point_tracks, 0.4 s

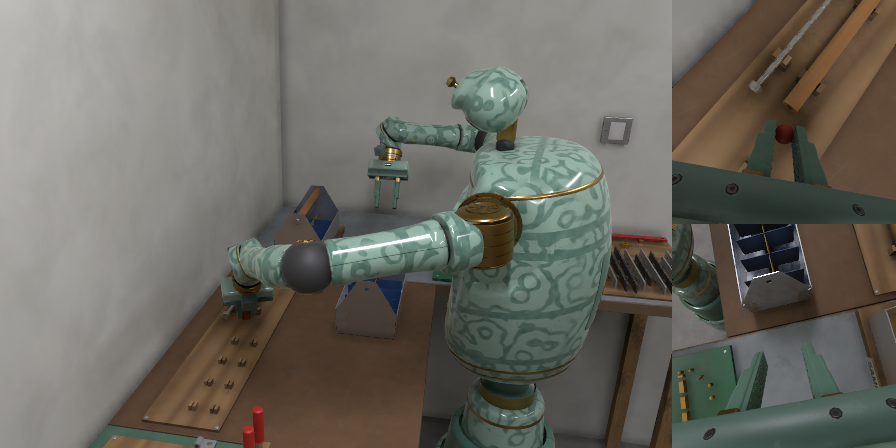R 139 -57 1770, -9 99 -11, -98 -7 18, 38. L -210 205 1479, -14 62 77, 97 -8 24, 19. Base. Camera 786, 1 -93 -37
0: (388.2, 160.9, 1.784)
1: (395.0, 203.5, 1.765)
2: (374.2, 202.1, 1.776)
10: (246.6, 282.4, 1.387)
11: (253.4, 309.8, 1.484)
12: (236.7, 311.7, 1.474)
base: (0.000, 0.000, 0.000)

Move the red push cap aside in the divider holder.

0: (388.3, 160.9, 1.784)
1: (395.1, 203.6, 1.765)
2: (374.3, 202.2, 1.776)
10: (241.6, 293.5, 1.395)
11: (251.6, 320.4, 1.489)
12: (243.1, 320.3, 1.489)
